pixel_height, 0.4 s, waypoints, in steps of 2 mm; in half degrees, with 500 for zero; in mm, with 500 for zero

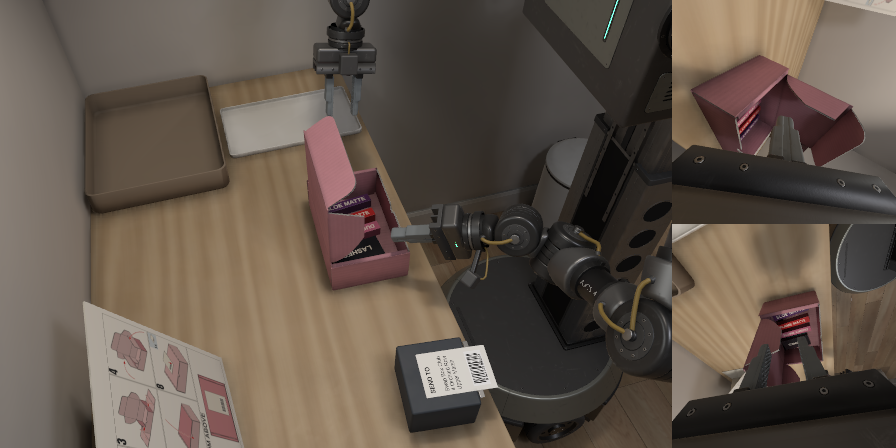R -12 747 938, -7 94 -34, 98 14 17, 38. L 87 842 697, -91 33 24, -36 -93 -9, 0. Camera 1770, -2 76 65, 100 3 0

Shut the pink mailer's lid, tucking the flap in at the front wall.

R324092547523496497517 L397245456502499491501
